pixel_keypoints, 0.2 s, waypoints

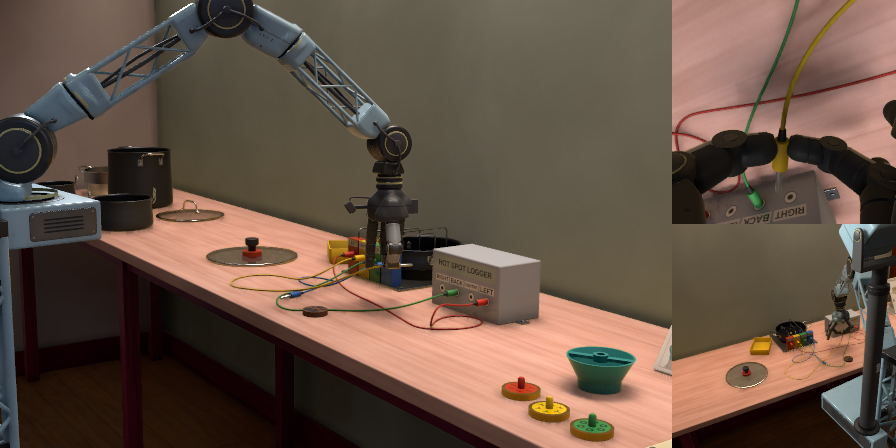R 120 97 2162, 1 100 9, -12 -9 99, 6, tips 0 -18 157, 30 95 176, 0 12 160, -30 95 176. Camera 559, 0 -99 -17

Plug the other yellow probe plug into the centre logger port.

R569493483571575484568573481t500508496i500500500m500486492r500500500
